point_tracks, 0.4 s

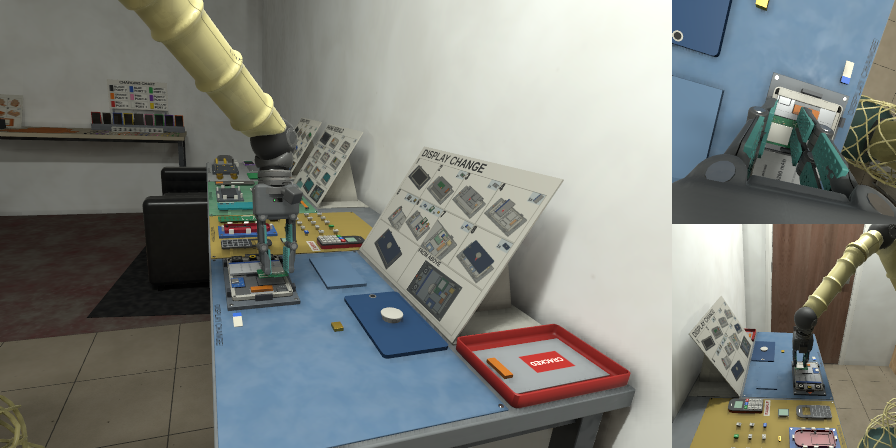R -111 73 767, 2 100 4, -95 3 -30, 29. Base. Camera 354, 5 -96 -29
0: (274.5, 198.1, 0.762)
1: (289.0, 260.6, 0.775)
2: (263.4, 262.2, 0.760)
base: (0.000, 0.000, 0.000)

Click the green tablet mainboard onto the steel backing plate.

0: (274.1, 200.9, 0.766)
1: (286.6, 263.2, 0.778)
2: (265.1, 264.6, 0.765)
